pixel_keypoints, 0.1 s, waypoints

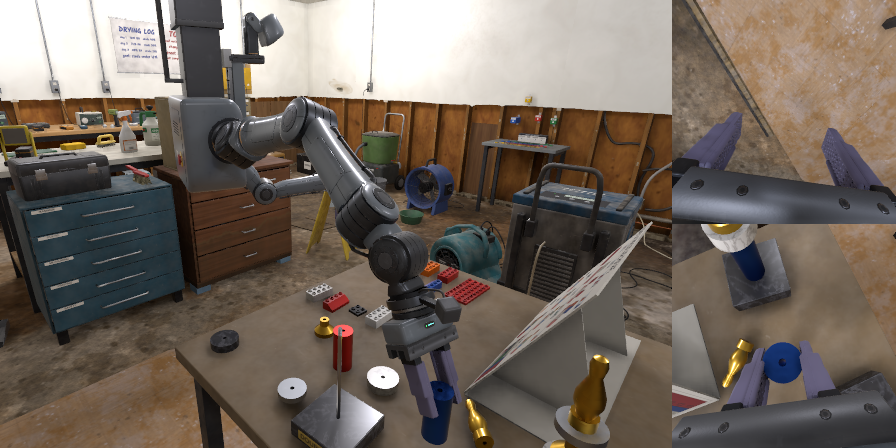R 145 248 553, 26 96 -10, -84 17 -52, 37. L 28 -24 1832, -1 94 34, -31 32 -90, 94. Base. Camera 1323, 1 -94 -34

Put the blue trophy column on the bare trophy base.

R548542513575660497565667532 L505454500 B500500500
